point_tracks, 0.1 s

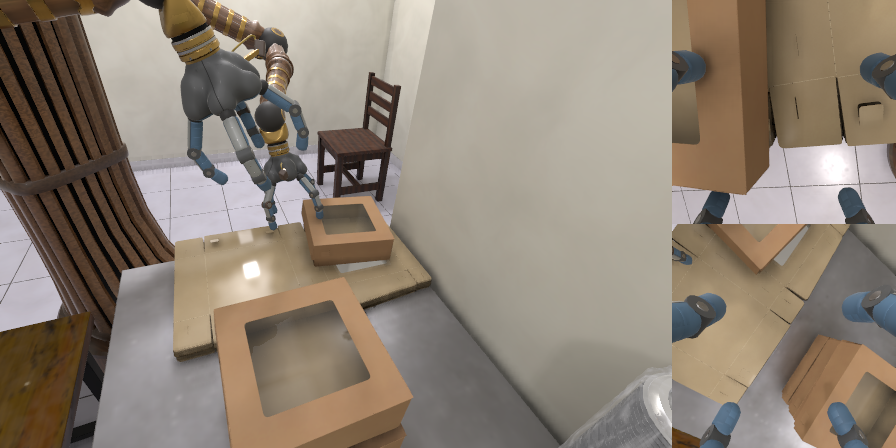R -136 -117 588, 31 69 66, 23 61 -75, 135, tips 0 -77 179, 77 0 179, 0 77 179, -77 0 179. L -126 -39 1008, 19 90 40, -58 43 -69, 170, tips 0 94 179, 96 0 178, 0 -95 179, -95 0 179. Camera 661, 6 -81 -59
0: (223.6, 94.0, 0.510)
1: (256.7, 139.2, 0.647)
2: (261.8, 179.7, 0.530)
3: (0.000, -0.077, 0.179)
4: (0.077, 0.000, 0.179)
5: (0.000, 0.077, 0.179)
6: (-0.077, 0.000, 0.179)
10: (284.2, 172.7, 0.960)
11: (272.1, 223.5, 0.942)
12: (313.3, 198.5, 1.074)
13: (0.000, 0.094, 0.179)
14: (0.096, 0.000, 0.178)
15: (0.000, -0.095, 0.179)
16: (-0.095, 0.000, 0.179)

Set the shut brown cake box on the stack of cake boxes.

0: (224.0, 94.8, 0.511)
1: (257.2, 139.6, 0.649)
2: (262.4, 180.2, 0.531)
4: (0.078, 0.000, 0.179)
5: (0.000, 0.078, 0.179)
6: (-0.078, 0.000, 0.179)
10: (284.3, 173.5, 0.962)
11: (272.1, 224.1, 0.944)
12: (313.1, 199.2, 1.076)
14: (0.095, 0.000, 0.178)
15: (0.000, -0.095, 0.178)
16: (-0.094, 0.000, 0.178)
